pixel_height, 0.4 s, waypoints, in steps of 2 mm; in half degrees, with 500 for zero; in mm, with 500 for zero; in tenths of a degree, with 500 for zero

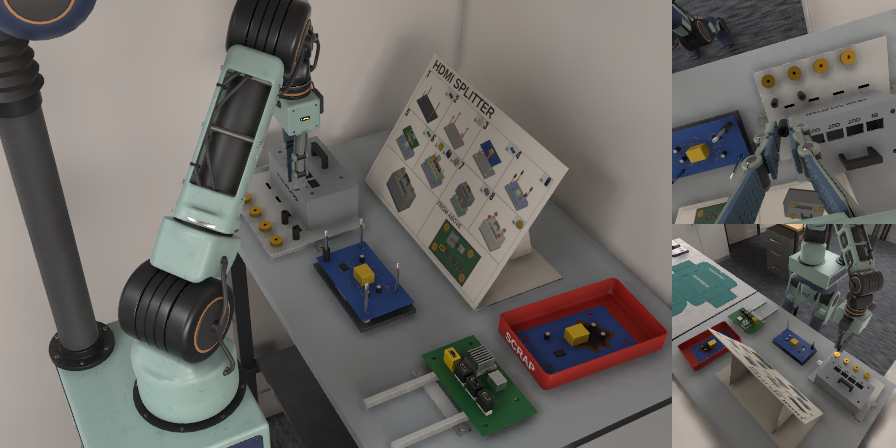R -76 971 1300, 0 100 2, -45 -2 90, 13. Base. Camera 1970, 0 64 77, 100 0 0

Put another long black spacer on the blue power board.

R337216500499499500496 B500500500
